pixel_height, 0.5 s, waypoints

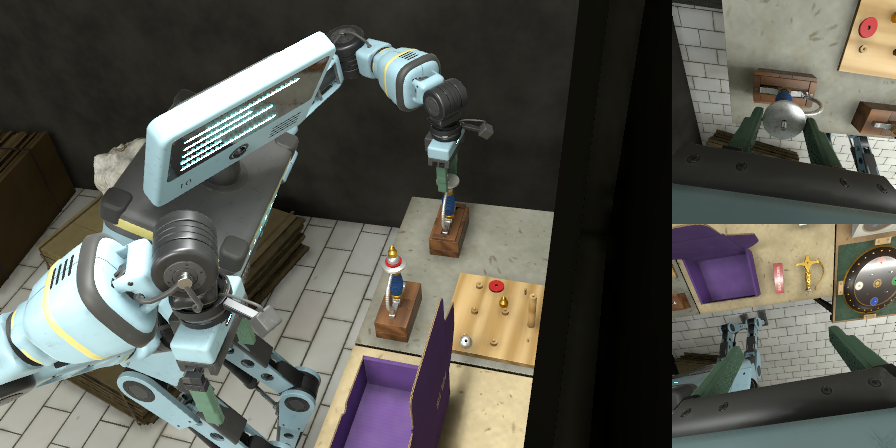R -226 698 541, 0 100 0, -23 0 -97, 110. L 120 1002 1272, -1 100 1, -43 0 -90, 53. Base. Camera 1187, -9 65 75, 99 13 0

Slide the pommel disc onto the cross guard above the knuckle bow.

R230372489 L447182172500500500490 B500500500
